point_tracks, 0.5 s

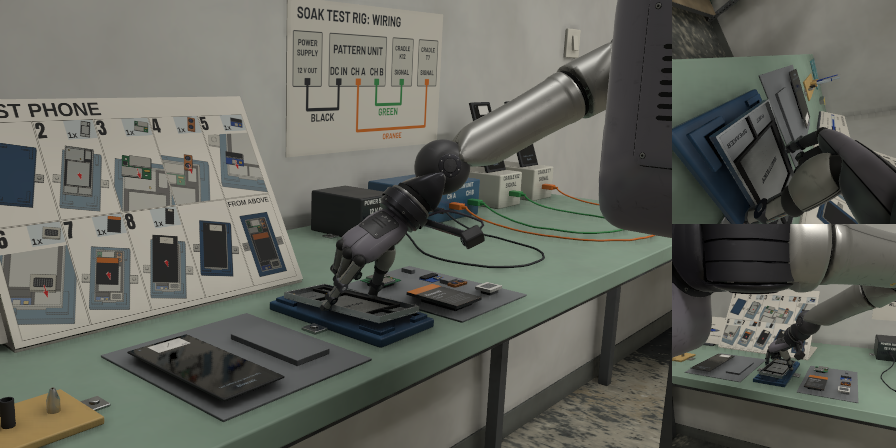R 18 92 930, -32 85 42, -70 8 -71, 51, tips 13 -4 105, 13 81 106, 5 37 54, -9 35 48. Base. Camera 310, 2 -98 -21
0: (382.5, 214.8, 0.880)
1: (368.4, 292.1, 0.955)
2: (329.9, 300.8, 0.905)
3: (0.013, -0.004, 0.105)
4: (0.013, 0.081, 0.106)
5: (0.005, 0.037, 0.054)
6: (-0.009, 0.035, 0.048)
base: (0.000, 0.000, 0.000)

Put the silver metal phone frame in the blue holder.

0: (385.1, 220.1, 0.878)
1: (365.1, 295.2, 0.951)
2: (335.2, 303.1, 0.912)
3: (0.013, 0.002, 0.106)
4: (0.013, 0.076, 0.107)
5: (0.005, 0.037, 0.055)
6: (-0.009, 0.034, 0.049)
